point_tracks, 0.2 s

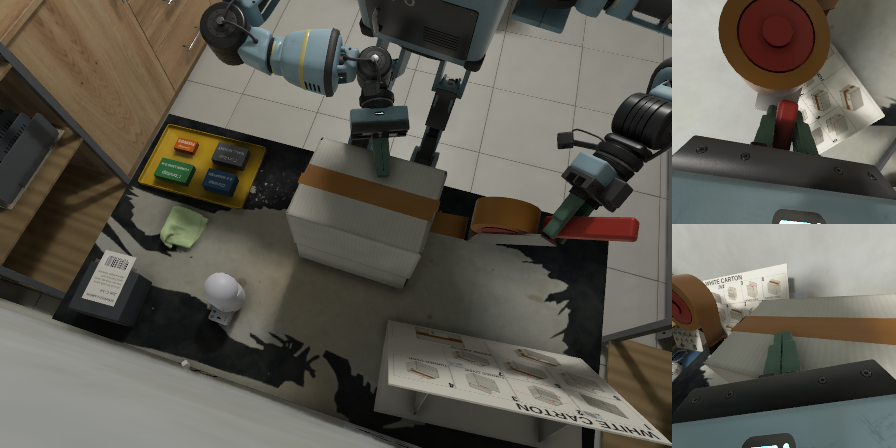R 91 -103 828, 7 99 -14, -100 7 -1, 0. L 361 14 696, -53 81 25, 75 31 59, 22. Base. Camera 1727, -2 -40 -92
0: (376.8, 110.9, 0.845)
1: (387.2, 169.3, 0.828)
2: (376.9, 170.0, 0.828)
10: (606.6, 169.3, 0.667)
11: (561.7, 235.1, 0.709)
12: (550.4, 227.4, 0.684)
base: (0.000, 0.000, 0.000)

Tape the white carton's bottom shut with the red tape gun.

0: (377.0, 104.4, 0.833)
1: (388.6, 164.0, 0.819)
2: (375.6, 164.9, 0.819)
10: (615.9, 187.0, 0.670)
11: (563.4, 242.5, 0.734)
12: (558.5, 242.2, 0.720)
